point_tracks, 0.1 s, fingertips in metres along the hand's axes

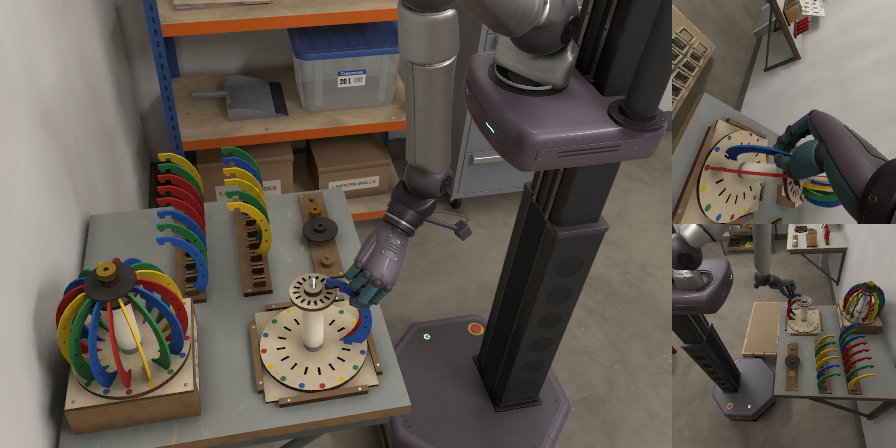R 40 125 1082, -50 62 61, -17 62 -77, 0, tips 15 37 124, 24 52 125, 7 52 125, -9 38 59, -21 40 55. Base. Camera 991, 1 -74 -67
0: (398.1, 255.4, 1.009)
1: (359.2, 292.5, 1.089)
2: (357.5, 300.8, 1.074)
3 thumb: (0.015, 0.037, 0.124)
4 index: (0.024, 0.052, 0.125)
5 middle: (0.007, 0.052, 0.125)
6 ring: (-0.009, 0.038, 0.059)
7 little: (-0.021, 0.040, 0.055)
base: (0.000, 0.000, 0.000)

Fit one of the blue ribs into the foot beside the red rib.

0: (397.2, 259.1, 1.015)
1: (358.5, 295.8, 1.096)
2: (356.8, 304.1, 1.080)
3 thumb: (0.016, 0.049, 0.120)
4 index: (0.022, 0.046, 0.122)
5 middle: (0.006, 0.047, 0.122)
6 ring: (-0.010, 0.038, 0.059)
7 little: (-0.020, 0.040, 0.055)
